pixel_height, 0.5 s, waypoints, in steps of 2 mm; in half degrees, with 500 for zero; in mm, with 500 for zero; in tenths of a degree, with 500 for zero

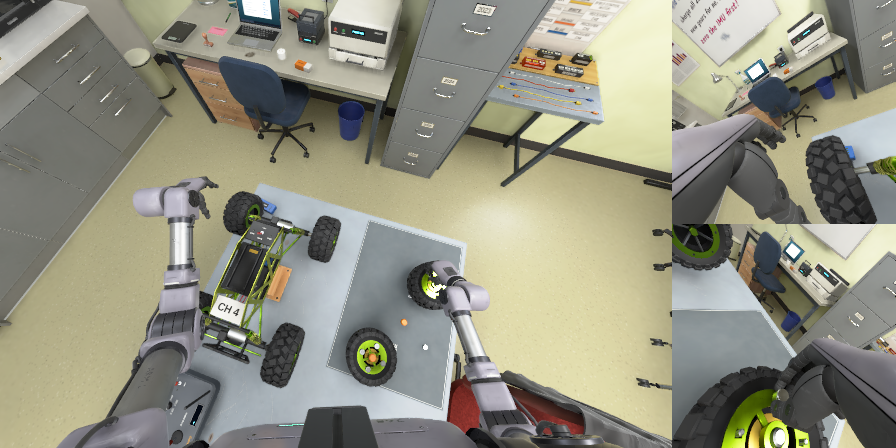R 380 914 136, 0 100 -1, -18 1 98, 10, tips 16 33 124, 21 59 125, 5 58 125, -12 43 55, -28 40 51. L -440 700 361, 0 100 0, 4 0 -100, 96, tips 15 12 123, 26 -105 124, 5 -106 125, -16 -106 122, -40 -102 103. Base. Camera 1773, 0 93 36, 100 0 0

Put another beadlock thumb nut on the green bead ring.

R429274429501605499490t502515495i499491497m500492496r500500500l500500500 L209199536 B500500500
